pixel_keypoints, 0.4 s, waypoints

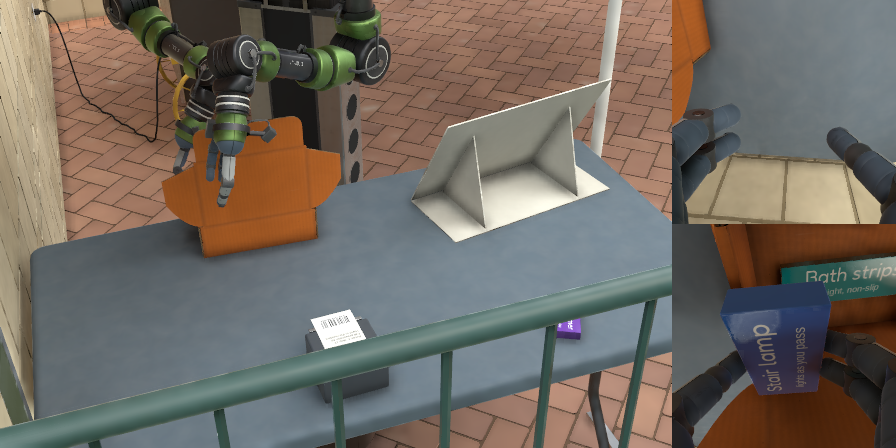R -278 -85 1922, 17 95 26, 97 -21 14, 49, tips 0 -34 145, 12 32 146, -12 32 146. L -214 -70 1629, -23 81 53, 22 58 -78, 63, tips 0 41 145, 12 -40 147, -12 -40 147. Base. Camera 1876, -5 -82 -57

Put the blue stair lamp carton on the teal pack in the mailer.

R383362515380447508405440508t500511498i500490498m500490498 L459389486448495483432453483t500500500i500500500m500499500 B500500500
